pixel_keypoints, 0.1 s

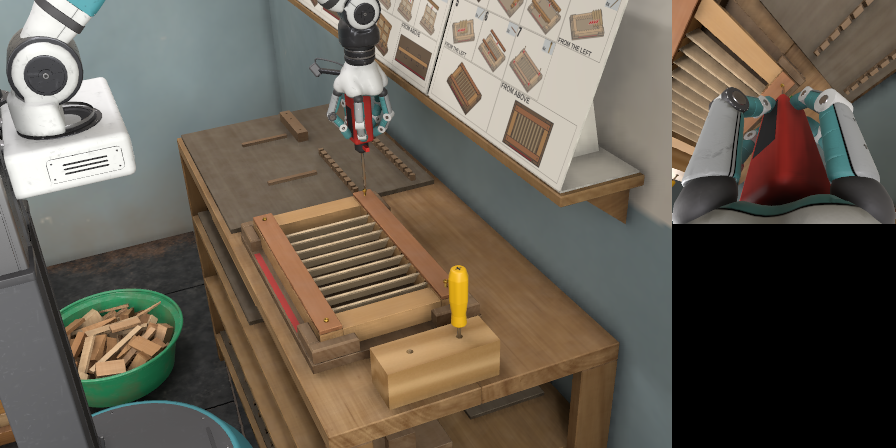R 53 -188 1650, 5 84 54, 98 -14 13, 39, tips 0 -29 146, 27 -12 147, 21 19 145, -5 25 144, -23 -3 144. Base. Camera 882, -8 -86 -50

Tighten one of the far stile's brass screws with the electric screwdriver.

R523280502515365502535361501t500529484i460513472m477471476r515468476l532507477 B500500500
